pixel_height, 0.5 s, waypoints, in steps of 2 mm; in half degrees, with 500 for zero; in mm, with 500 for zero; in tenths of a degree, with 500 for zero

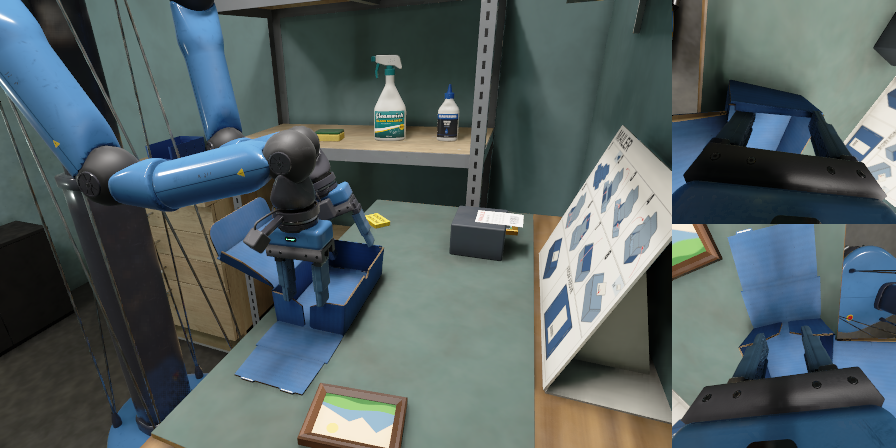R -68 357 561, 2 100 -1, -92 2 38, 48. L 10 367 747, 39 91 -12, 89 -41 -20, 75. Base. Camera 1320, -2 39 92, 100 5 0

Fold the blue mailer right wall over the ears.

R304298476501500503501 L351250469503503501499
